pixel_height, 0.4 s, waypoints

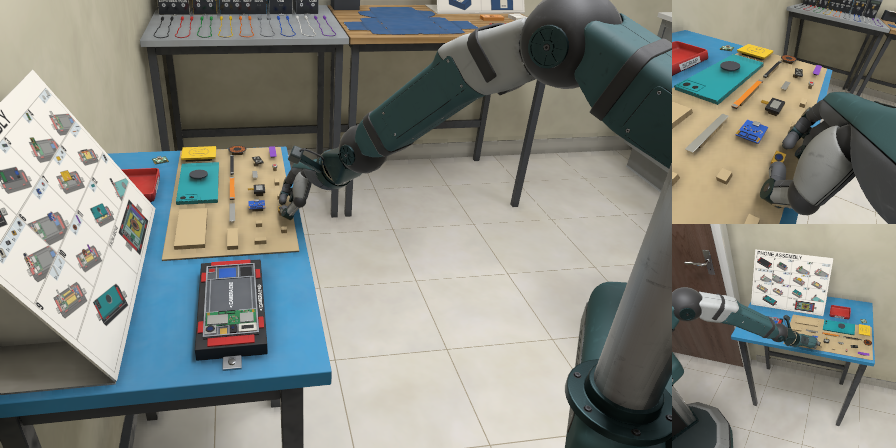R -85 530 902, -52 85 -8, -15 0 99, 10, tips 18 29 107, 18 64 107, 7 43 74. Base. Camera 542, 1 53 85, 100 -3 0

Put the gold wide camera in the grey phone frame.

R280209012500500500490t499505500i501491501m500500500 B500500500
